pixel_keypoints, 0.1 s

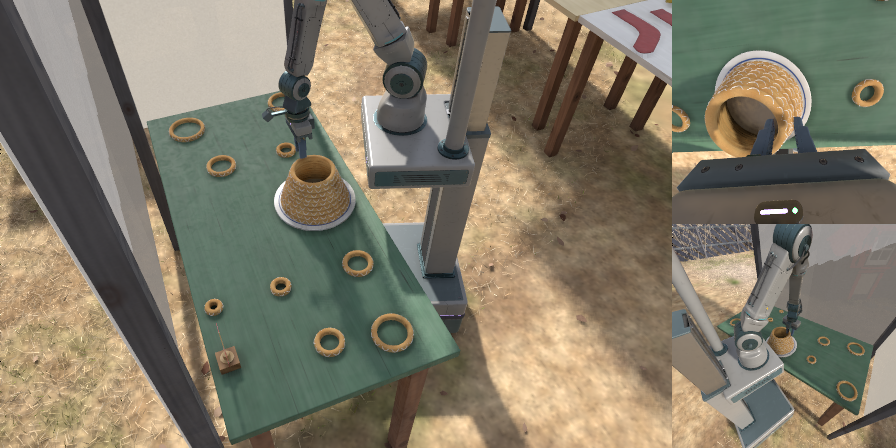R -107 -223 1596, 3 70 71, -37 -65 66, 27. Base. Camera 1207, 0 -66 -75

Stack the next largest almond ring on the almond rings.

R444332499451389499446376499 B500500500
